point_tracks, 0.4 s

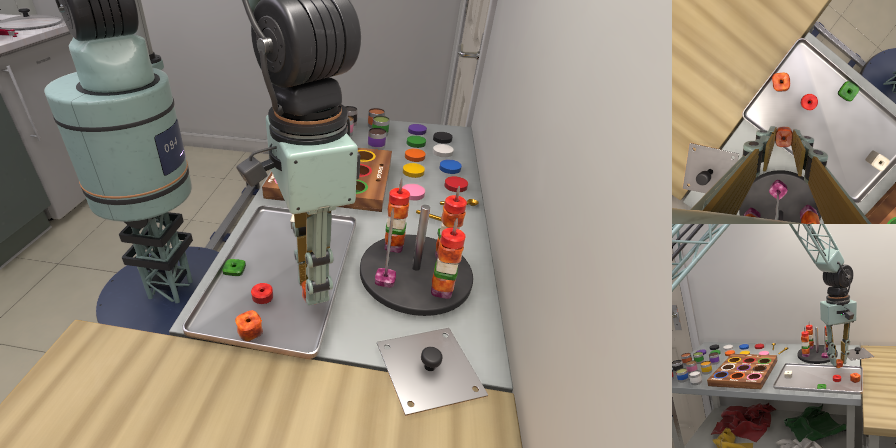R -34 83 640, -1 81 59, -32 -56 76, 32. Camera 1365, 1 -81 -59
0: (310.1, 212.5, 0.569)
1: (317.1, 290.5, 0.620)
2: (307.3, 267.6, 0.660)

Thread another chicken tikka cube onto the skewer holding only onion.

0: (340.0, 148.2, 0.531)
1: (339.7, 236.7, 0.583)
2: (336.9, 216.3, 0.621)
